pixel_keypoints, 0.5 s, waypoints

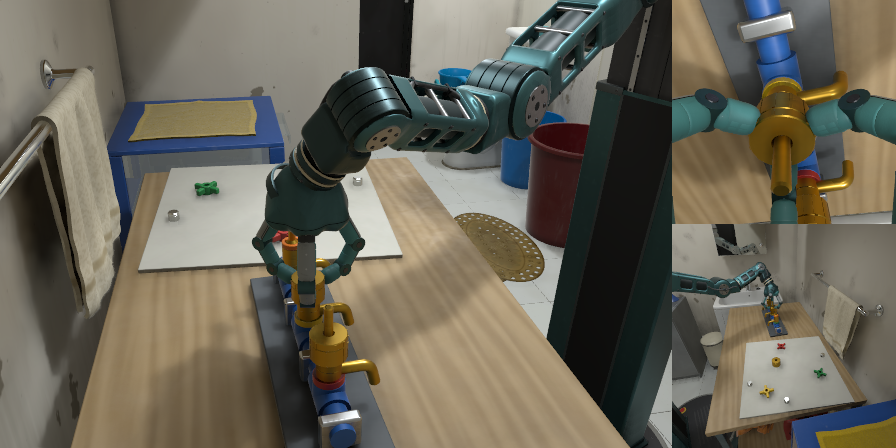R -32 78 727, -1 89 47, 87 23 -43, 33, tips 0 -25 136, 21 12 136, -22 12 135. Base. Camera 504, 0 -89 -46

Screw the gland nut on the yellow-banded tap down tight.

R470459502452585503492604499t500497500i501501500m498502500 B500500500
